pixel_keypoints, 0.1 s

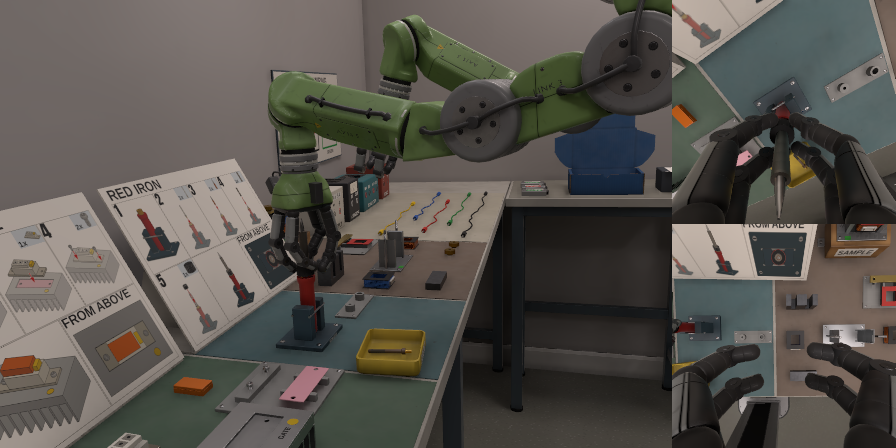R 72 -96 1122, -22 93 30, 32 -22 92, 45, tips 18 -31 130, 18 31 131, -18 30 131, -18 -30 130. L -47 64 930, 6 98 21, 79 -18 59, 11, tips 20 13 146, 18 -15 147, -18 1 141, -18 17 148. Base. Camera 382, -6 -98 -21

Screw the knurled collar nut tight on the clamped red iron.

R551334500531430498540421503t500500500i500500500m500500500r500500500 L463449501492550520444568480t498533500i500466498m500448504r500526499 B500500500
